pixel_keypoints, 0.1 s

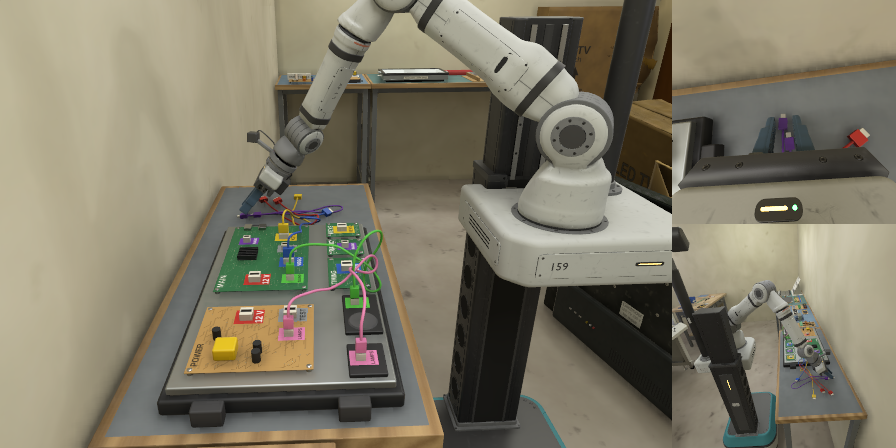R -214 -44 1172, -64 70 32, 1 -41 91, 24. Base. Camera 468, -1 -91 -41

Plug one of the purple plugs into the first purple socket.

R437423498408484503412473502 B500500500
